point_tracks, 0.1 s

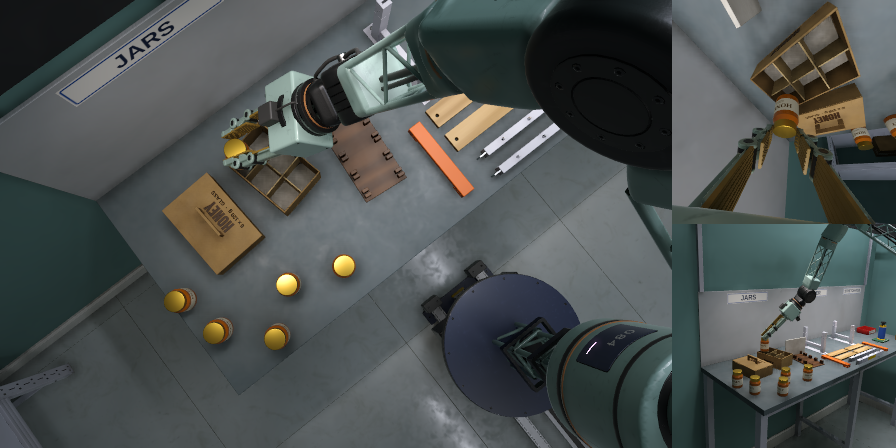R -200 -153 949, -68 14 72, 9 99 -11, 44. Camera 1104, 0 -10 -99
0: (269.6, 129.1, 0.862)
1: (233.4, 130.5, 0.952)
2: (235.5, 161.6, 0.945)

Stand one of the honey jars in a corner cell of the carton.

0: (271.7, 132.2, 0.880)
1: (235.6, 135.6, 0.968)
2: (237.3, 161.5, 0.962)
